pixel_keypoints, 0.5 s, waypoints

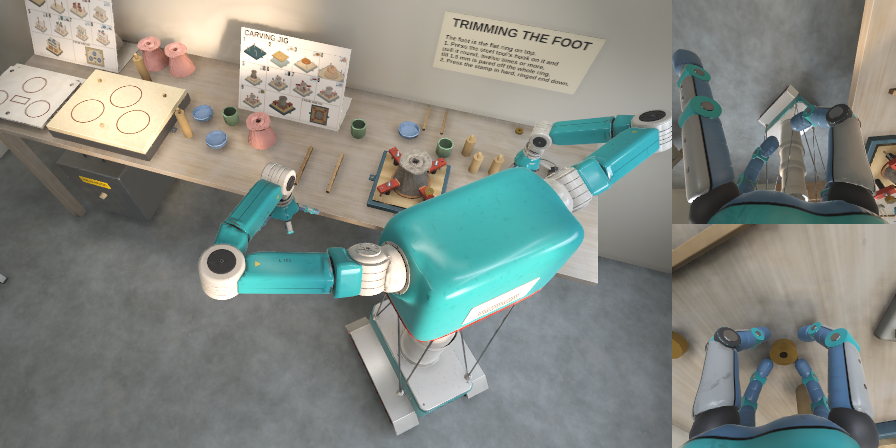R 652 -171 1556, 0 52 86, -100 8 -5, 44, tips 0 -29 123, 29 0 123, 0 28 123, -28 0 123. L -146 -2 1267, -1 52 85, -36 -80 48, 22, tips 0 18 111, 94 0 110, 0 -17 111, -94 0 110. Base. Camera 1256, 0 -52 -86

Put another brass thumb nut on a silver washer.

R693395501683426500675427501t500512499i487500499m500487499r512500499 L445462501447487502452508499t500500500i502500498m500500500r498500498 B500500500
